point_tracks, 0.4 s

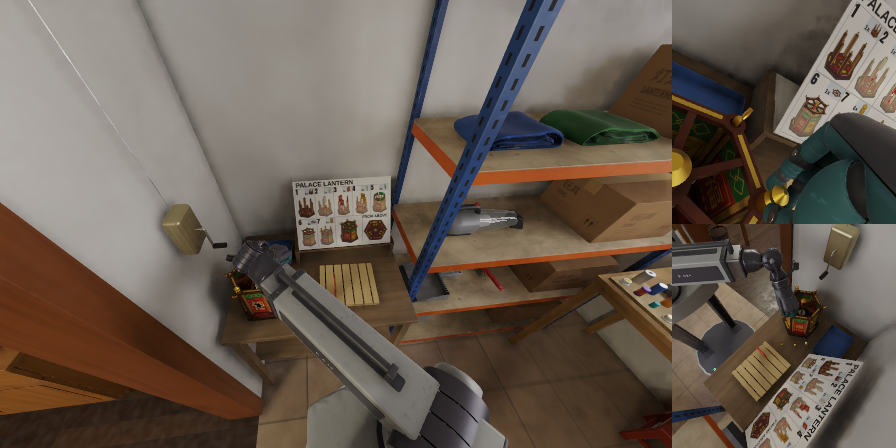R -207 153 799, -1 72 69, 26 -67 70, 4, tips 15 38 121, 24 60 122, 6 54 121, -8 29 71, -16 30 61. Base. Camera 880, 0 -72 -70
0: (270.4, 244.0, 0.716)
1: (275.4, 268.8, 0.790)
2: (278.5, 263.3, 0.807)
3: (0.015, 0.038, 0.121)
4: (0.024, 0.060, 0.122)
5: (0.006, 0.054, 0.121)
6: (-0.008, 0.029, 0.071)
7: (-0.016, 0.030, 0.061)
base: (0.000, 0.000, 0.000)

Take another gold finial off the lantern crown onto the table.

0: (269.5, 240.5, 0.705)
1: (275.0, 265.5, 0.782)
2: (277.5, 261.0, 0.796)
3: (0.018, 0.058, 0.112)
4: (0.021, 0.050, 0.119)
5: (0.006, 0.051, 0.119)
6: (-0.008, 0.029, 0.065)
7: (-0.017, 0.031, 0.057)
